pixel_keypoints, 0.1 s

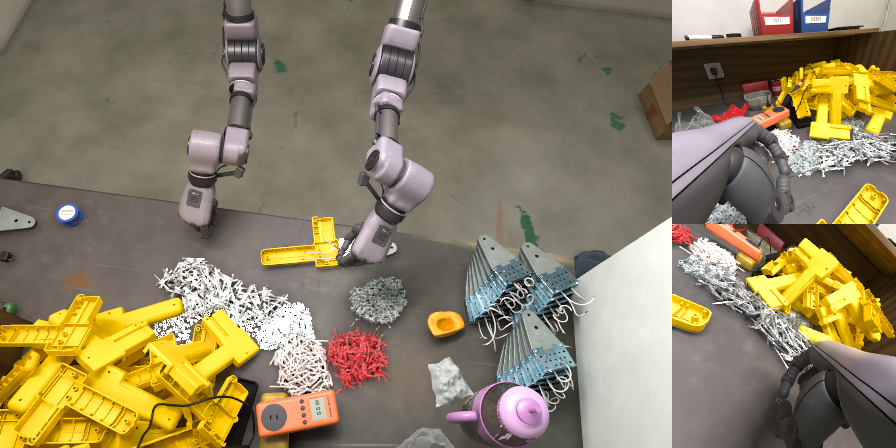R -316 6 1205, -4 42 91, -28 87 -41, 0, tips 15 38 108, 21 54 110, 5 45 64, -12 42 58, -28 39 52. L 12 62 1041, -53 30 79, 19 -87 45, 0, tips 16 -39 108, 21 -51 109, 5 -44 65, -12 -42 57, -28 -40 52. Base. Camera 1132, 3 -42 -91

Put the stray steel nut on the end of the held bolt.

R364470500376495501372509498t501504498i499496498m500500500r500499501l500499501 L537518500t501498500i500504497m500500501r500501501l500500500 B517450452
